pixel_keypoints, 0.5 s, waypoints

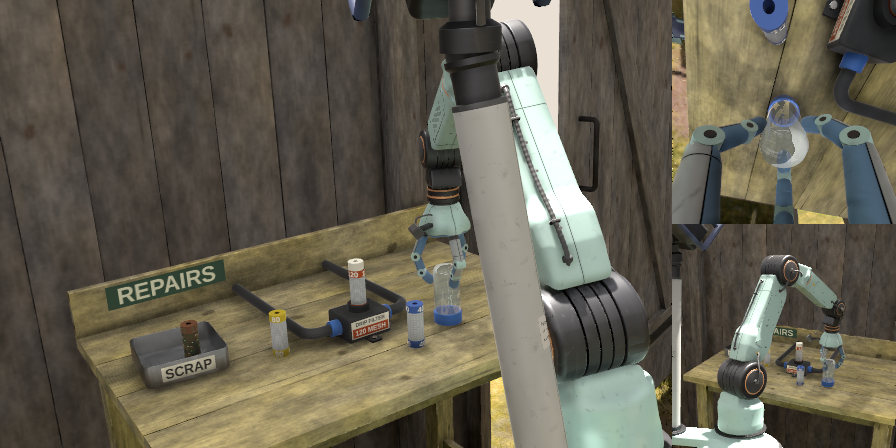R 212 101 1428, 7 96 27, -30 -24 92, 45, tips 0 -30 146, 27 15 146, -26 15 146. Base. Camera 1426, -7 -96 -28

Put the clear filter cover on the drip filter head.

R605469495615564501600554490t500516494i479489491m520489491
